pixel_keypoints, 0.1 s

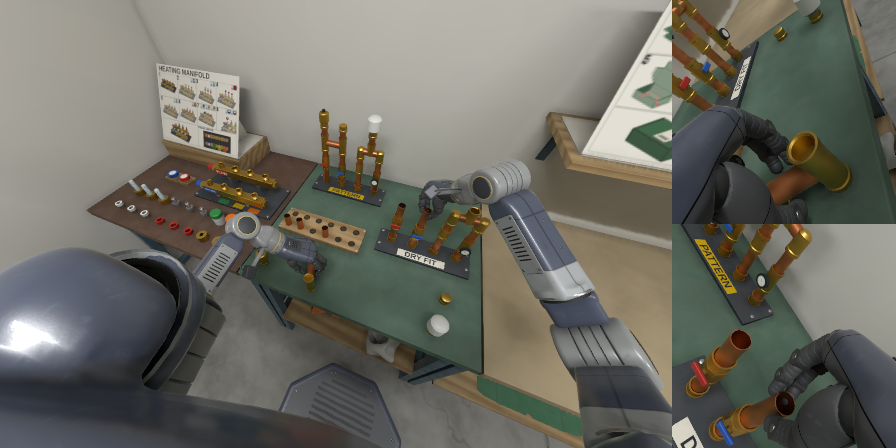R 258 -33 630, 0 62 78, -14 -78 61, 14, tips 15 32 124, 24 62 125, 6 61 126, -10 43 56, -22 42 51. L -77 139 667, 17 63 76, -98 8 15, 31, tips 15 -24 124, 24 -70 125, 6 -70 125, -10 -41 66, -21 -39 59. Base. Head 22 51. Camera 1445, 0 -63 -77

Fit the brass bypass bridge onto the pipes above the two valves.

R605435508590487514588480500t501515495i499494498m499490496r500499500l501500500 L461535500466569499480567501t500501500i500501500m500500500r500500499l500500500 B500500500
